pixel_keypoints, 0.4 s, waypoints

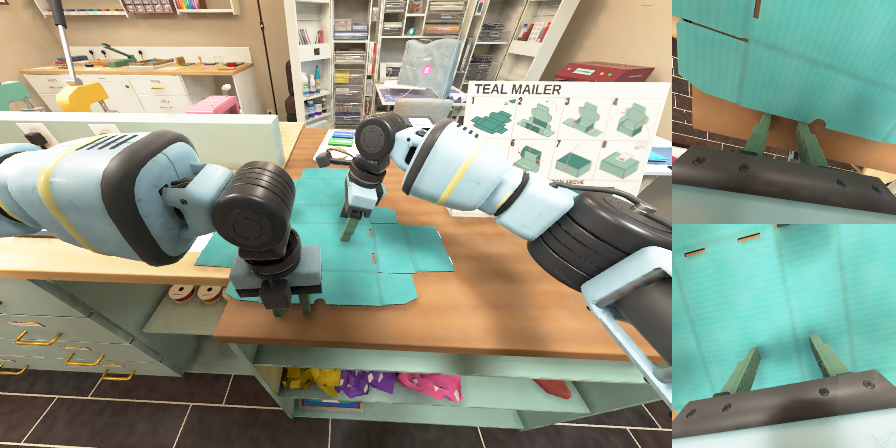R 21 0 513, -26 71 65, 1 -67 74, 70. L -72 137 367, 3 75 66, 100 -5 1, 36. Base. Head 0 42. Camera 1220, 0 -74 -67

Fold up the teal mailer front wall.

R525440515509527508508484516 L424546504471613490436617517 B500500500 E501500
